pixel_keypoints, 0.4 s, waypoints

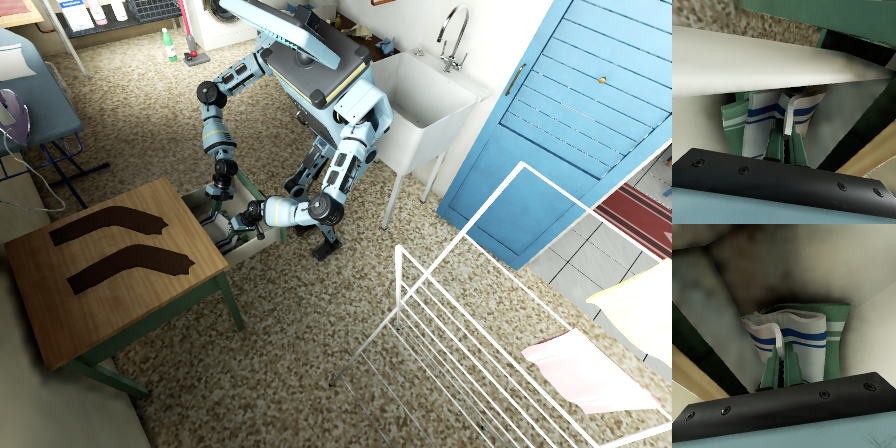R -528 -49 1439, -34 89 30, 58 -5 82, 3. L -434 52 1377, -68 53 51, -58 5 -82, 3. Base. Camera 1806, 10 -58 -81

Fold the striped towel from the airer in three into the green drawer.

R385444502375482497383482507 L412494503392517498401517508 B500500500
